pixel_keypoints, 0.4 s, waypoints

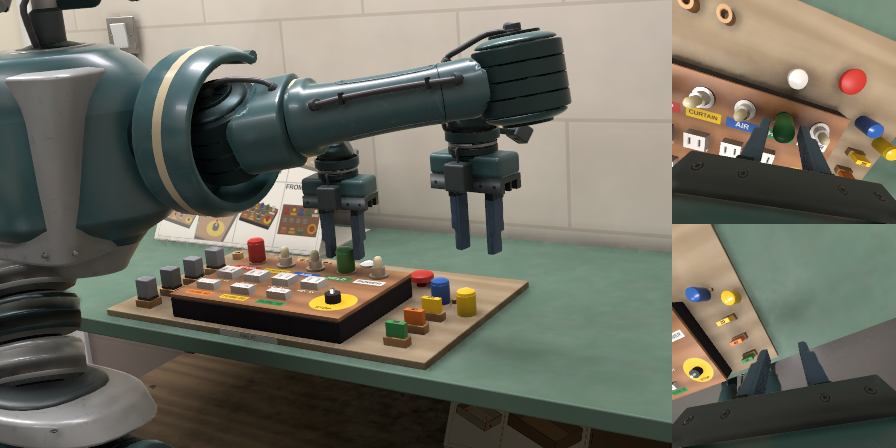R 188 24 1289, 9 96 25, 73 11 -68, 40. L 14 42 1552, 9 96 26, 87 5 -48, 39. Base. Camera 530, -9 -96 -26

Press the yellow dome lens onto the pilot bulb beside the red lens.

R630425553617547550653554553 L489383495512496495480493495 B500500500
